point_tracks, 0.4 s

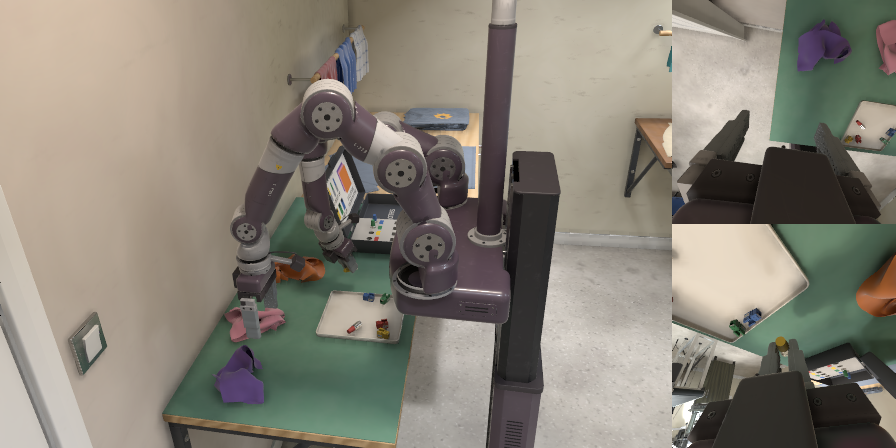R 42 123 1755, 39 61 69, -72 -26 64, 15. L -154 195 1251, 6 88 47, 24 -47 85, 94. Base. Camera 1040, -6 -88 -47
0: (333.2, 240.7, 1.673)
1: (353.6, 266.7, 1.744)
2: (344.8, 262.9, 1.767)
10: (254.4, 267.7, 1.194)
11: (270.5, 300.3, 1.299)
12: (251.7, 333.0, 1.202)
base: (0.000, 0.000, 0.000)

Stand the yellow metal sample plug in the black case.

0: (336.0, 229.7, 1.705)
1: (353.5, 260.9, 1.762)
2: (348.5, 257.0, 1.785)
10: (254.6, 267.6, 1.195)
11: (270.5, 300.3, 1.299)
12: (251.7, 332.9, 1.202)
